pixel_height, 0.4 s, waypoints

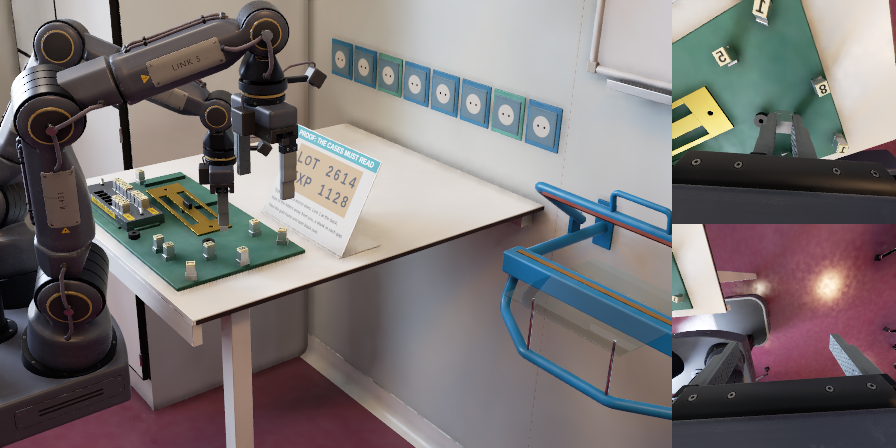R -100 481 1239, 0 100 0, 60 0 -80, 110. L -218 726 1650, 0 100 0, 12 0 -99, 17. Base. Camera 818, 1 41 91, 100 -1 0

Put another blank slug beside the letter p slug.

R264177338500500500500 L172194105500550500493 B500500500
